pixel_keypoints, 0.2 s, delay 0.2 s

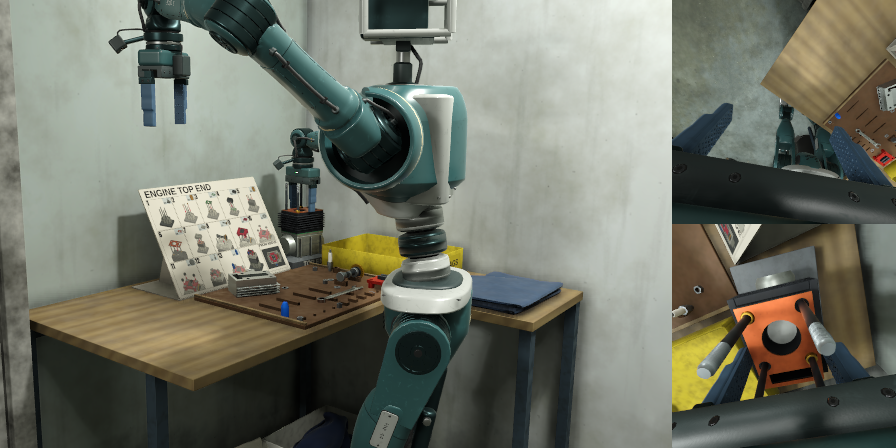R -103 -54 2196, -2 98 18, -70 -14 70, 75. L -312 -193 1311, -2 98 18, 24 -17 96, 110. Base. Camera 1330, 2 -98 -18

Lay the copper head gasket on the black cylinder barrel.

R466414500480476495453469505 L328242500 B500500500
